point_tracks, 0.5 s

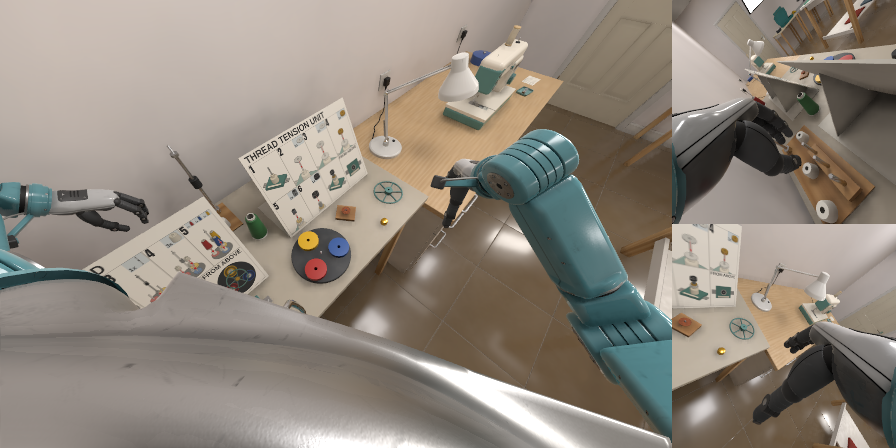R 247 -51 493, 0 54 84, 30 -81 51, 96, tips 15 -12 123, 21 106 124, 4 106 125. L -509 -4 561, 10 47 88, -81 55 -20, 30, tips 15 -25 124, 24 -70 125, 6 -69 125. Base. Head 17 58. Camera 1532, 0 -54 -84
0: (476.3, 157.1, 0.392)
1: (446.1, 221.0, 0.463)
2: (448.3, 181.2, 0.523)
3: (0.015, -0.012, 0.123)
4: (0.021, 0.106, 0.124)
5: (0.004, 0.106, 0.125)
10: (79.2, 193.2, 0.456)
11: (122.0, 226.8, 0.556)
12: (141.7, 216.0, 0.566)
13: (0.015, -0.025, 0.124)
14: (0.024, -0.070, 0.125)
15: (0.006, -0.069, 0.125)
base: (0.000, 0.000, 0.000)
head: (0.303, 1.004)

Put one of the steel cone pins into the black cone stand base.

0: (476.4, 157.0, 0.392)
1: (446.2, 220.9, 0.463)
2: (448.4, 181.1, 0.523)
10: (77.3, 196.1, 0.461)
11: (119.9, 229.0, 0.561)
12: (139.5, 218.4, 0.571)
14: (0.024, -0.069, 0.125)
15: (0.006, -0.068, 0.125)
